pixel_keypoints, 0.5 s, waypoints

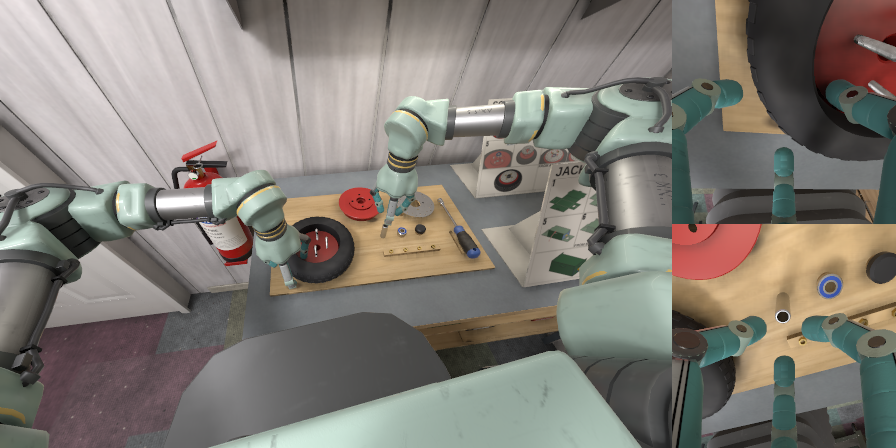R 138 -29 612, 0 65 76, 73 52 -45, 31, tips 0 -24 146, 21 12 147, -20 12 147. L -113 103 572, 7 62 78, 70 -59 40, 69, tips 0 43 147, 37 -21 147, -37 -21 147. Base. Head -13 49. Camera 556, 0 -65 -76

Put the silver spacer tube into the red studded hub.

R561427500543474503561491497t500499500i500500500m500500500 L441506462467535473435573457i501500500m500500500 B500500500
